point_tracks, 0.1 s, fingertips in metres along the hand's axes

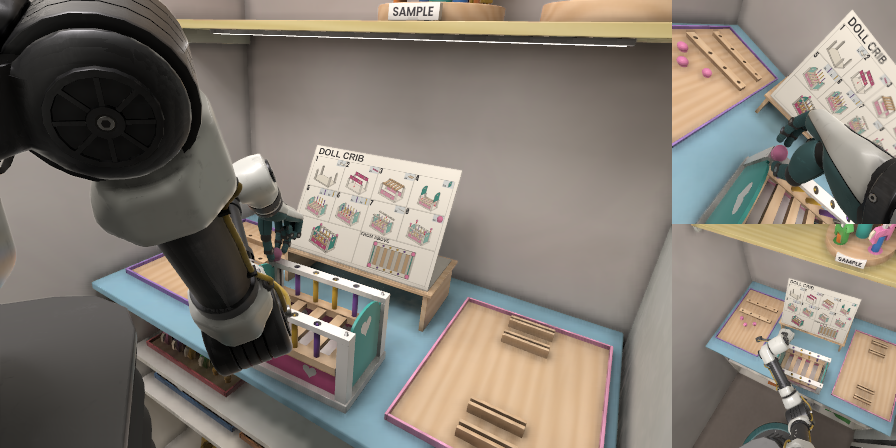R -131 58 912, -3 92 39, 35 -36 86, 30, tips 14 24 124, 24 69 125, 6 69 125, -10 41 60, -22 40 54. Base. Camera 601, 3 -92 -40
0: (273.7, 197.8, 0.865)
1: (269.5, 254.6, 0.891)
2: (280.4, 245.1, 0.934)
3 thumb: (0.014, 0.024, 0.124)
4 index: (0.024, 0.069, 0.125)
5 middle: (0.006, 0.069, 0.125)
6 ring: (-0.010, 0.041, 0.060)
7 little: (-0.022, 0.040, 0.054)
base: (0.000, 0.000, 0.000)

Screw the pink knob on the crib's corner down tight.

0: (273.9, 198.1, 0.865)
1: (274.7, 255.3, 0.890)
2: (275.0, 245.0, 0.935)
4 index: (0.024, 0.068, 0.125)
6 ring: (-0.010, 0.041, 0.064)
7 little: (-0.021, 0.041, 0.057)
